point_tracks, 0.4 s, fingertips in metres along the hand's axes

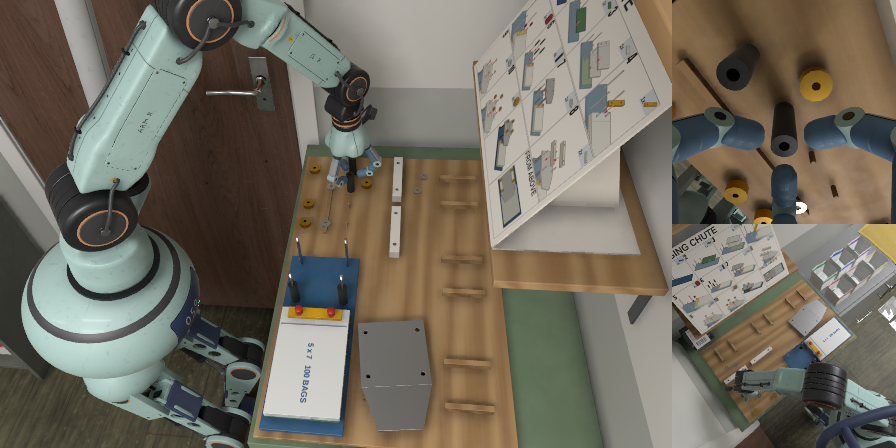R 31 -108 1242, 6 65 76, 41 68 -61, 30, tips 0 -23 133, 20 11 133, -20 12 133. Base. Camera 932, -6 -65 -76
0: (346.6, 133.1, 1.151)
1: (344.4, 167.7, 1.257)
2: (353.9, 181.7, 1.227)
3 thumb: (0.000, -0.023, 0.133)
4 index: (0.020, 0.011, 0.133)
5 middle: (-0.020, 0.012, 0.133)
base: (0.000, 0.000, 0.000)

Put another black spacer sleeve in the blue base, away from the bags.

0: (346.9, 137.3, 1.158)
1: (344.7, 171.2, 1.265)
2: (354.3, 185.3, 1.235)
